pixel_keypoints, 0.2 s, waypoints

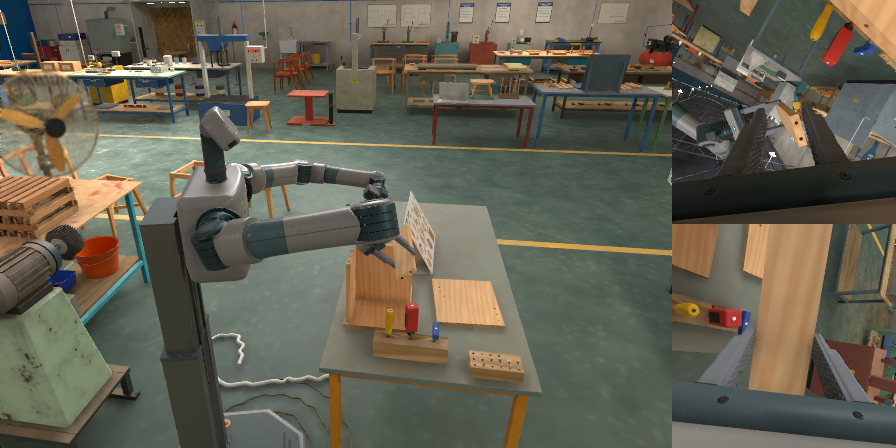R 225 113 1557, 68 51 53, 72 -59 -37, 70. L 177 -13 1846, 0 68 -73, 79 45 42, 45. Base. Camera 1220, -1 -90 -44

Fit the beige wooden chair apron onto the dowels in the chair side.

R540512515553547515570524523 L543473493553500483542486484 B500500500
